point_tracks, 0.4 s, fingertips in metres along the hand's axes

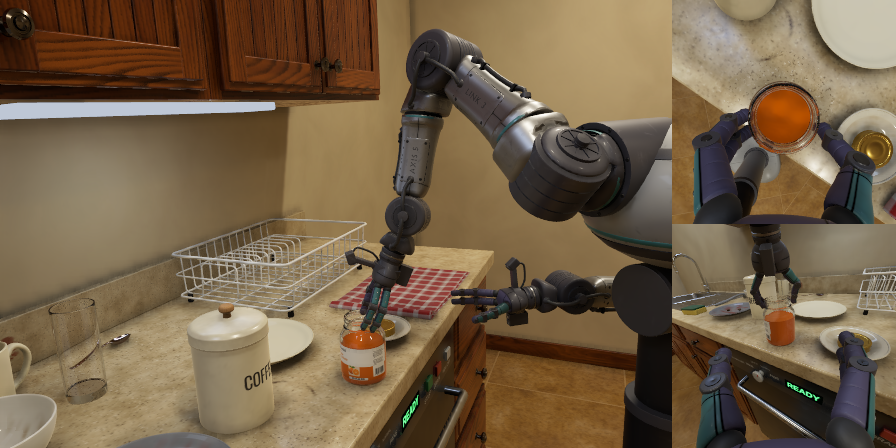R 211 135 818, -99 14 -7, -9 -20 98, 83, tips 0 -50 96, 8 49 97, -8 49 97. L 48 146 792, -35 92 17, -7 -20 98, 52, tips 0 33 96, 8 -31 97, -8 -29 96. Camera 408, -6 -98 -21
0: (537.1, 295.3, 0.826)
1: (477.4, 318.7, 0.767)
2: (455.3, 295.6, 0.868)
3 thumb: (0.000, -0.050, 0.096)
4 index: (0.008, 0.049, 0.097)
5 middle: (-0.008, 0.049, 0.097)
10: (394.6, 246.1, 0.772)
11: (363.0, 307.6, 0.827)
12: (369.0, 325.3, 0.756)
13 thumb: (0.000, 0.033, 0.096)
14 index: (0.008, -0.031, 0.097)
15 middle: (-0.008, -0.029, 0.096)

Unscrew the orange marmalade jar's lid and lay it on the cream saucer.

0: (537.2, 295.3, 0.826)
1: (477.5, 318.7, 0.767)
2: (455.4, 295.6, 0.868)
3 thumb: (0.000, -0.051, 0.096)
10: (386.9, 209.7, 0.752)
11: (355.9, 272.4, 0.821)
12: (359.3, 292.2, 0.729)
13 thumb: (0.000, 0.043, 0.096)
14 index: (0.008, -0.043, 0.097)
15 middle: (-0.008, -0.042, 0.097)
